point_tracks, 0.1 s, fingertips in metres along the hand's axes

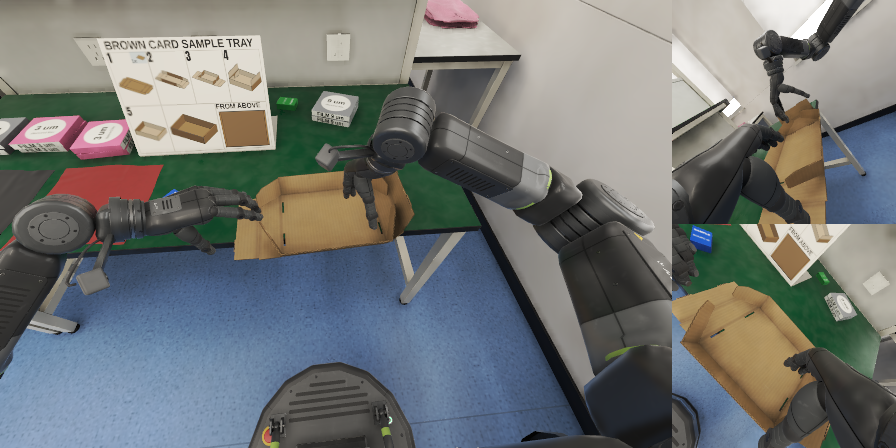R 50 -36 521, 7 75 66, -36 -59 72, 96, tips 15 -12 123, 21 104 125, 4 106 125, -12 107 122, -28 105 102. L -196 16 475, 38 35 86, -80 59 12, 96, tips 15 12 123, 21 -105 124, 4 -106 126, -12 -106 122, -28 -104 103. Base. Head -6 46. Camera 530, 2 -58 -82
0: (358.3, 151.8, 0.443)
1: (371.6, 222.2, 0.480)
2: (347.8, 191.7, 0.563)
3 thumb: (0.015, -0.012, 0.123)
4 index: (0.021, 0.104, 0.125)
5 middle: (0.004, 0.106, 0.125)
6 ring: (-0.012, 0.107, 0.122)
7 little: (-0.028, 0.105, 0.102)
10: (172.7, 205.2, 0.372)
11: (209.2, 248.8, 0.482)
12: (255.1, 213.1, 0.468)
13 thumb: (0.015, 0.012, 0.123)
14 index: (0.021, -0.105, 0.124)
15 middle: (0.004, -0.106, 0.126)
16 ring: (-0.012, -0.106, 0.122)
17 little: (-0.028, -0.104, 0.103)
base: (0.000, 0.000, 0.000)
head: (-0.101, 0.800)

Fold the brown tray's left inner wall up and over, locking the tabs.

0: (353.1, 153.6, 0.447)
1: (366.6, 223.8, 0.481)
2: (344.7, 193.8, 0.566)
3 thumb: (0.015, -0.012, 0.122)
4 index: (0.021, 0.106, 0.124)
6 ring: (-0.012, 0.107, 0.121)
10: (164.4, 213.9, 0.371)
11: (204.8, 255.4, 0.480)
12: (249.3, 218.3, 0.466)
17 little: (-0.028, -0.105, 0.102)
head: (-0.104, 0.800)
